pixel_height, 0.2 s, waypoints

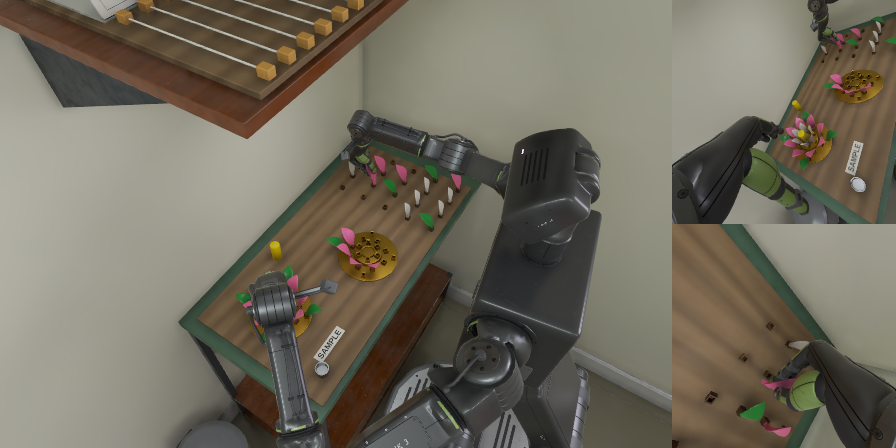R 66 1099 1110, 55 83 -10, -66 51 55, 3, tips 13 36 125, 24 52 126, 6 55 125, -10 41 57, -22 41 51. L -151 882 487, 0 100 0, 31 0 -95, 96, tips 15 12 123, 21 -106 124, 4 -106 125, -13 -107 122, -28 -104 102. Base. Camera 1192, -3 78 63, 100 4 0

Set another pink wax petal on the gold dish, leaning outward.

R371181095501536500497t504518493i499496497m500495498r499501499l500500500 L282306311t500500500 B500500500
